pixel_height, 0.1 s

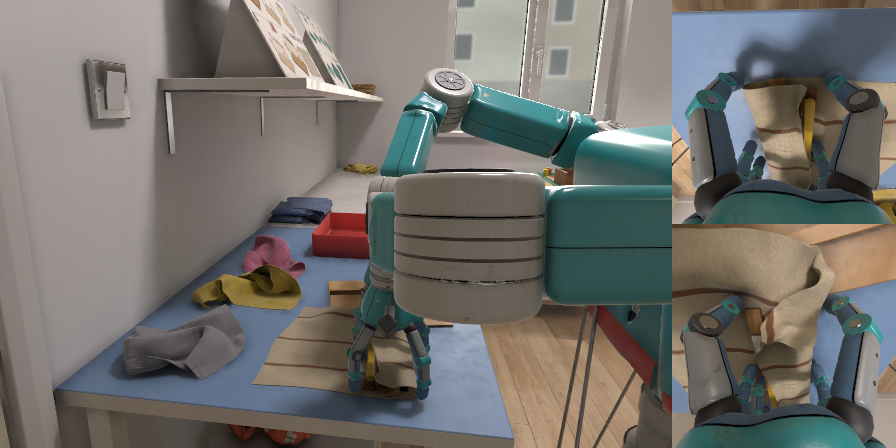R 88 350 696, 0 100 -1, 57 0 -82, 107, tips 0 -61 123, 60 0 123, 0 60 123, -60 0 123. L 76 352 578, 0 100 0, -82 0 -57, 107, tips 0 61 123, 60 0 123, 0 -60 124, -60 0 123. Base. Camera 371, 0 24 97, 100 0 0

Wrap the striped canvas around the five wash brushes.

R388328020500500500501t500500500i500500500m500500500r500500500 L388369017500500500501t500500500i500500500m500500500r500500500 B500500500
